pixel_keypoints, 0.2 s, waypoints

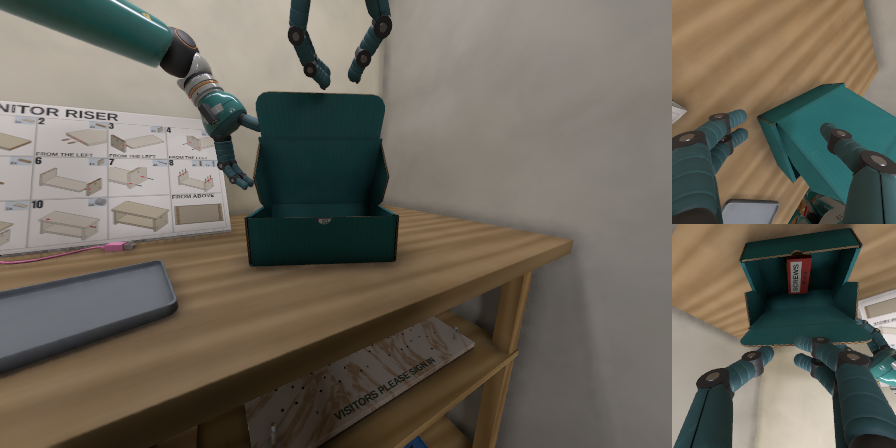R 4 -195 282, 3 59 81, -100 5 1, 22, tips 0 -20 145, 12 19 147, -12 19 147. L -151 -112 450, 55 80 24, 81 -44 -39, 81, tips 0 50 146, 12 -49 147, -12 -49 147. Base. Head -3 13. Camera 135, 0 -97 -23

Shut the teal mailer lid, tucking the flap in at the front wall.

R494089510516264508481268508t500499500i500500500m500500500 L397346520455397502424442516t500500500i500500500m500499500 B500500500
